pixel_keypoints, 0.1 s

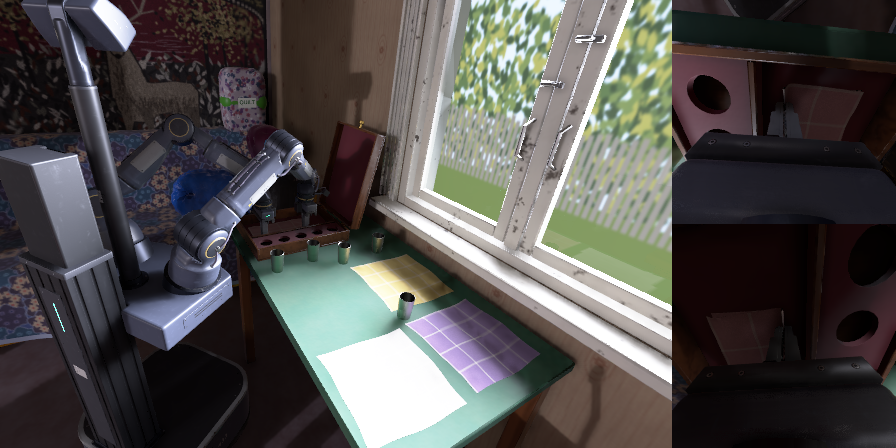R -129 11 1402, -7 89 45, 50 42 -76, 2. L -282 41 1319, -7 89 45, -49 -42 76, 2. Base. Camera 669, 6 -89 -45

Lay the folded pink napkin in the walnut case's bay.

R469463500466500505471505496 L427473500426511505430518496 B500500500
